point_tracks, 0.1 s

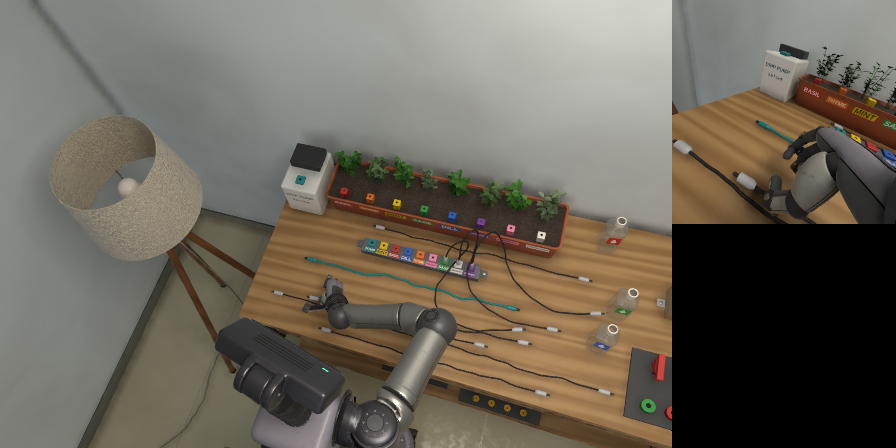R -40 206 1712, -38 28 88, 26 -88 39, 14, tips 14 20 90, 14 59 91, 6 36 62, -8 34 55. Base. Camera 2460, -15 -44 -89
0: (336.8, 284.1, 1.606)
1: (320.1, 296.9, 1.705)
2: (323.2, 286.3, 1.719)
3: (0.014, 0.020, 0.090)
4: (0.014, 0.059, 0.091)
5: (0.006, 0.036, 0.062)
6: (-0.008, 0.034, 0.055)
base: (0.000, 0.000, 0.000)

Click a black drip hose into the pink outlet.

0: (334.4, 286.9, 1.629)
1: (317.5, 299.3, 1.728)
2: (320.5, 288.8, 1.741)
3: (0.013, 0.020, 0.090)
4: (0.014, 0.058, 0.091)
